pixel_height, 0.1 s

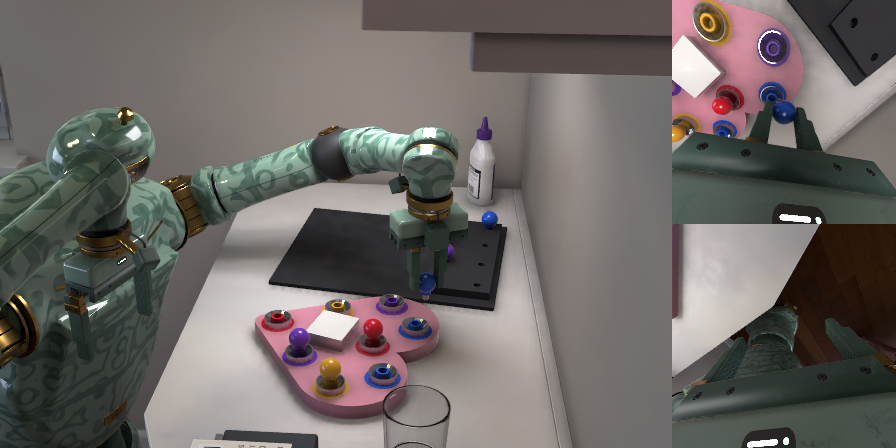R -297 649 1008, 0 100 0, -46 0 -89, 110. L 137 702 1220, 1 100 2, 96 -1 27, 29. Base. Camera 808, 0 44 90, 100 1 0

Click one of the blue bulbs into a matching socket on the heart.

R115326160500500500500 L411296108500493499487 B500500500
